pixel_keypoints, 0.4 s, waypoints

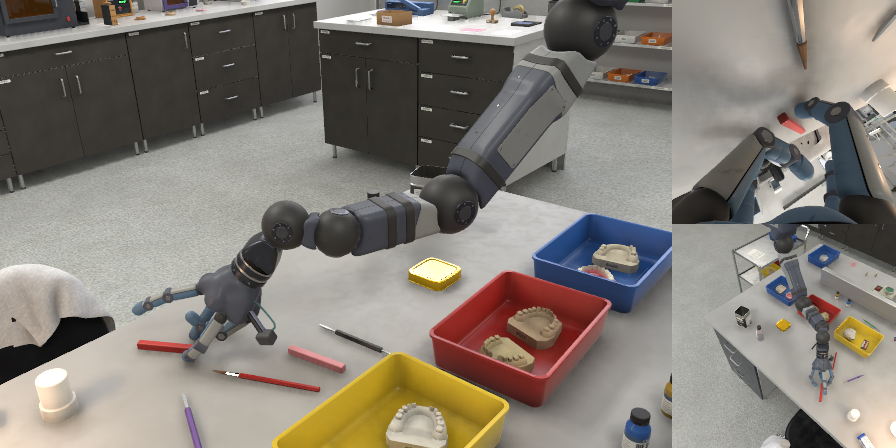R -223 185 1036, -60 73 32, -80 -54 -26, 54, tips 0 28 101, 28 0 146, 0 98 141, -28 0 146. Camera 600, -5 -91 -41

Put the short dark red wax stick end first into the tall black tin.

R401598496379697497336658496t500500499i500500501m500501500r500500501
